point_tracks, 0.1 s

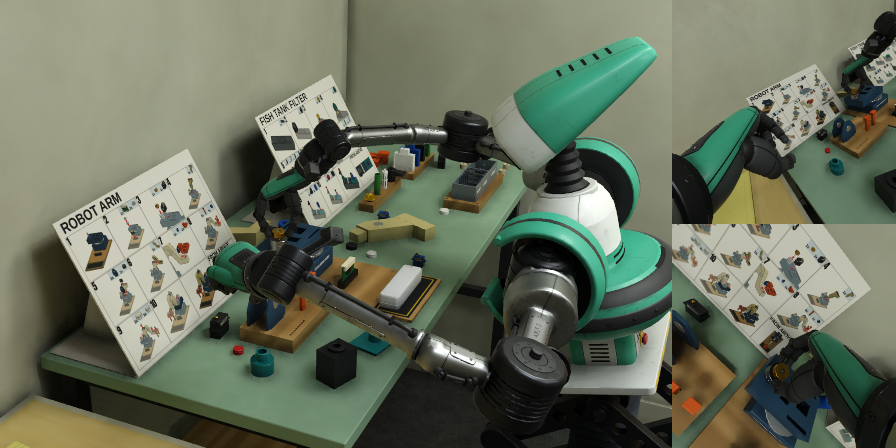R -113 13 1853, 0 91 42, -98 -8 17, 25, tips 14 28 124, 24 68 125, 6 67 125, -10 43 56, -22 42 51. L -136 100 1412, -7 56 83, 66 65 -39, 9, tips 15 -30 124, 15 -64 125, 6 -43 74, -9 -40 66, -21 -39 60. Base. Camera 910, 2 -91 -41
0: (277.2, 174.0, 1.802)
1: (289.5, 230.4, 1.849)
2: (267.8, 228.6, 1.857)
3: (0.014, 0.028, 0.124)
4: (0.024, 0.068, 0.125)
5: (0.006, 0.067, 0.125)
6: (-0.010, 0.043, 0.056)
7: (-0.022, 0.042, 0.051)
10: (244.7, 245.8, 1.313)
11: (251.7, 294.7, 1.406)
12: (239.9, 281.8, 1.418)
13: (0.015, -0.030, 0.124)
14: (0.015, -0.064, 0.125)
15: (0.006, -0.043, 0.074)
16: (-0.009, -0.040, 0.066)
17: (-0.021, -0.039, 0.060)
base: (0.000, 0.000, 0.000)

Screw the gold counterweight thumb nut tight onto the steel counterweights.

0: (277.8, 173.7, 1.804)
1: (289.1, 227.9, 1.861)
2: (267.7, 230.7, 1.847)
4: (0.024, 0.067, 0.125)
6: (-0.011, 0.043, 0.055)
7: (-0.021, 0.041, 0.052)
10: (244.9, 245.7, 1.313)
11: (251.9, 294.8, 1.406)
12: (239.9, 281.7, 1.418)
13: (0.015, -0.029, 0.124)
16: (-0.010, -0.040, 0.066)
